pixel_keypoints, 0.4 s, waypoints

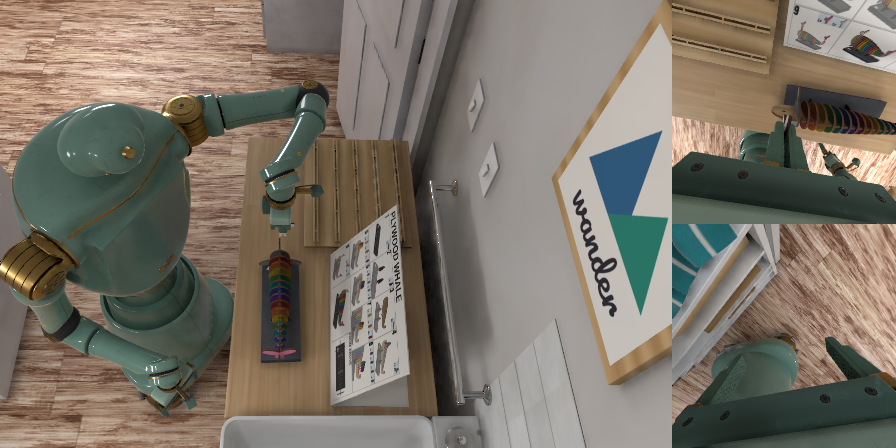R -433 471 1559, -5 53 84, -52 71 -48, 110. L -133 6 1408, -5 53 85, -1 85 -53, 4. Base. Camera 2200, 5 -53 -85

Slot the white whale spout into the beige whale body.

R335732500358722500328782500 L440469504442512505442504502 B500500499
